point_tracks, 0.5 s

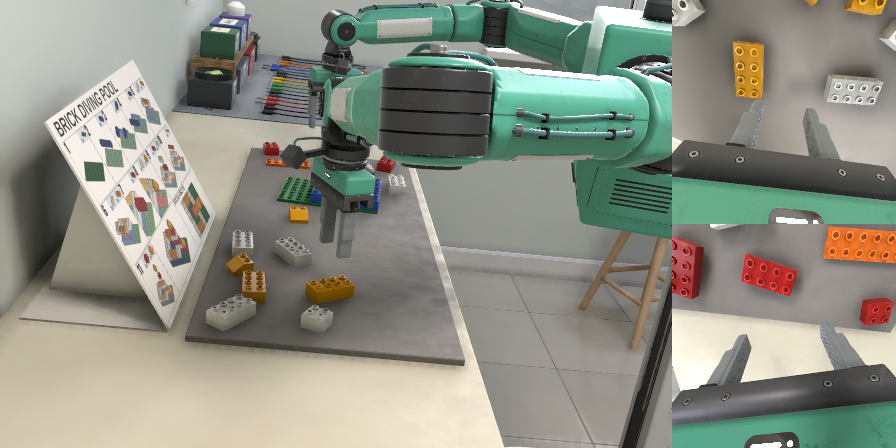R -11 -227 1759, -10 92 37, -95 2 -31, 78. L -1 27 1164, -10 92 37, -45 -37 81, 45. Base. Camera 523, 10 -93 -37
0: (335.5, 68.3, 1.715)
1: (350.9, 122.1, 1.774)
2: (309.1, 121.2, 1.744)
10: (342.7, 164.2, 1.120)
11: (324.7, 232.5, 1.191)
12: (344.4, 249.9, 1.138)
base: (0.000, 0.000, 0.000)

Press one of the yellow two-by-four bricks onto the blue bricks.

0: (335.5, 68.1, 1.714)
1: (350.9, 121.9, 1.774)
2: (309.1, 121.0, 1.743)
10: (339.9, 187.0, 1.074)
11: (320.0, 256.9, 1.144)
12: (343.2, 275.8, 1.093)
